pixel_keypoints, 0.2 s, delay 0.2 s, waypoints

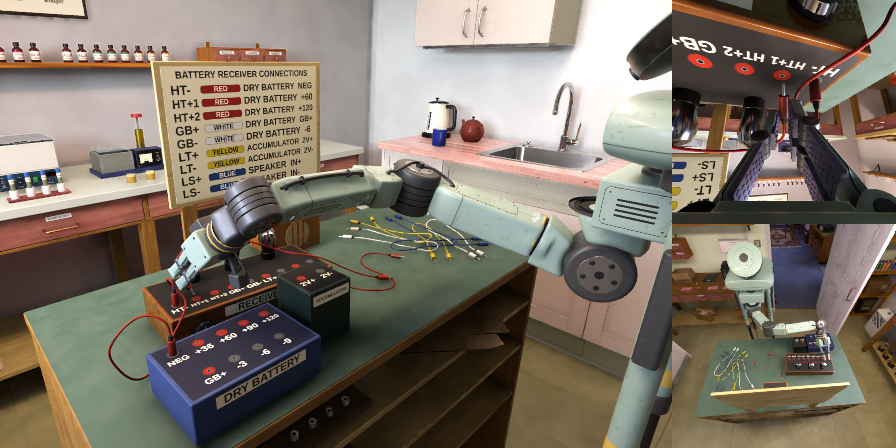R -273 90 798, -62 47 63, -57 28 -78, 11. Base. Camera 482, 1 -94 -35

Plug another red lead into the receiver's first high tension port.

R387549499358573497347581503 B500500500
